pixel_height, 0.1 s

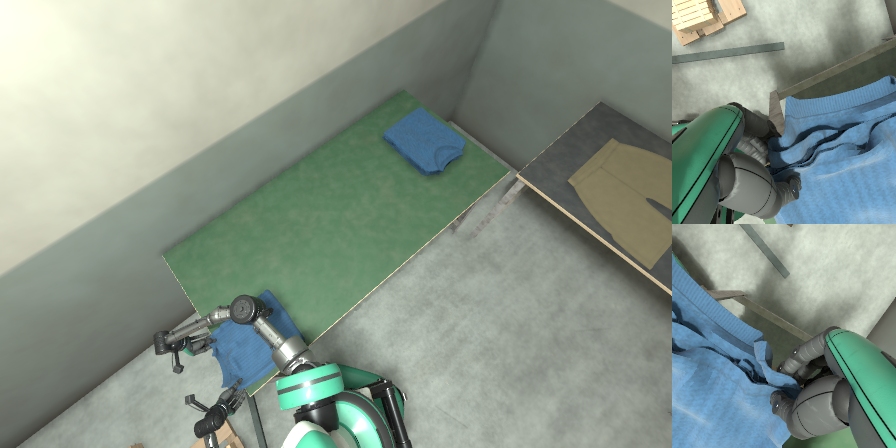R -544 1337 105, 71 60 38, -47 79 -39, 2, tips 17 43 121, 22 60 125, 4 60 124, -12 57 121, -28 59 109. L -423 1338 -45, 41 55 73, 45 -82 36, 14, tips 16 -35 123, 21 -62 125, 4 -64 125, -12 -76 121, -28 -62 110. Base. Camera 1366, -4 91 42, 100 4 0

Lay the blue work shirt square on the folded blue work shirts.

R213340030500500500498t502517493i499486495m500493498r500499500l500499500 L239381028501500499496t500498499i500502499m500502499r500499501l500501500 B500500500
